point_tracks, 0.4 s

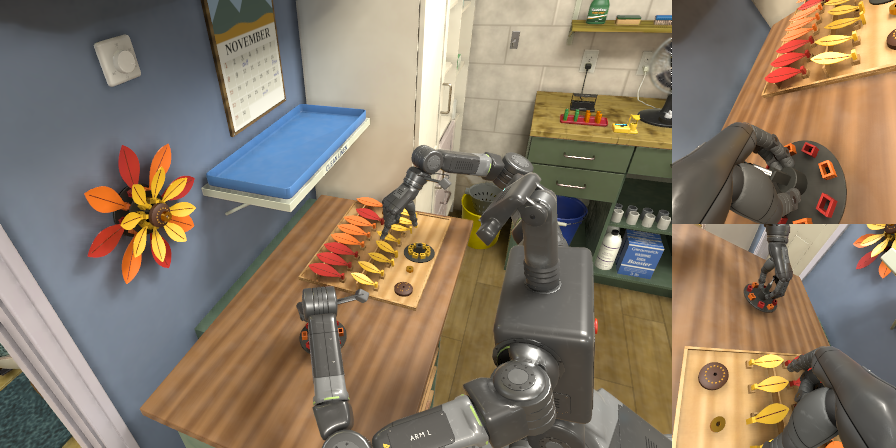R 188 16 1281, 6 82 57, -87 33 -37, 72, tips 15 -12 123, 15 106 124, 6 44 74, -10 40 66, -22 39 60. L -35 271 1118, 6 82 57, 25 54 -80, 22, tips 15 -28 124, 24 -65 125, 5 -66 125, -10 -43 56, -22 -42 51. Base. Camera 920, -6 -82 -57
0: (398.9, 194.0, 1.212)
1: (410.3, 223.5, 1.298)
2: (385.2, 233.6, 1.263)
3: (0.015, -0.012, 0.123)
4: (0.015, 0.106, 0.124)
5: (0.006, 0.044, 0.074)
6: (-0.010, 0.040, 0.066)
7: (-0.022, 0.039, 0.060)
10: (317.6, 293.4, 1.050)
11: (323.3, 332.9, 1.101)
12: (319.6, 321.1, 1.135)
13: (0.015, -0.028, 0.124)
14: (0.024, -0.065, 0.125)
15: (0.005, -0.066, 0.125)
16: (-0.010, -0.043, 0.056)
17: (-0.022, -0.042, 0.051)
base: (0.000, 0.000, 0.000)

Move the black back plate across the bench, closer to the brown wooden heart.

0: (399.0, 194.1, 1.212)
1: (410.4, 223.5, 1.298)
2: (385.3, 233.7, 1.263)
4: (0.016, 0.106, 0.124)
7: (-0.021, 0.039, 0.060)
10: (352.3, 291.3, 1.054)
11: (355.2, 328.8, 1.111)
12: (353.5, 321.0, 1.134)
13: (0.017, -0.051, 0.116)
14: (0.022, -0.054, 0.122)
15: (0.006, -0.054, 0.121)
17: (-0.021, -0.041, 0.051)
